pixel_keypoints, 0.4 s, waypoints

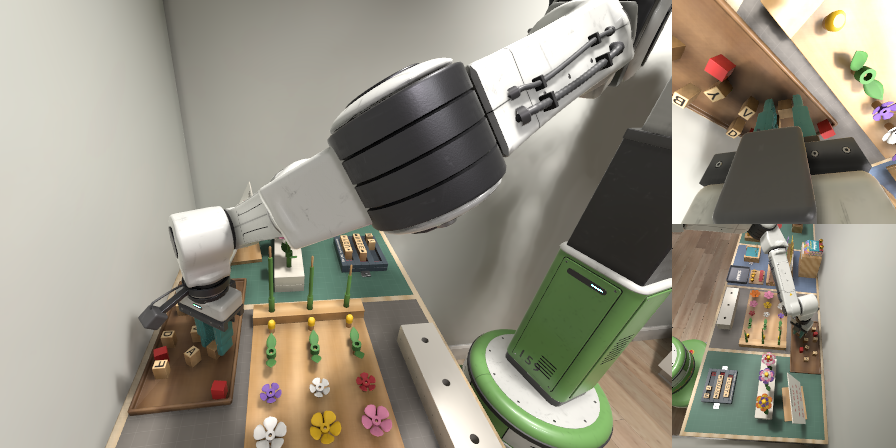R -214 210 556, -8 86 50, 91 27 -32, 26. Base. Camera 508, 8 -87 -49

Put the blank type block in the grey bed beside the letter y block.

R373598500374667497388678504
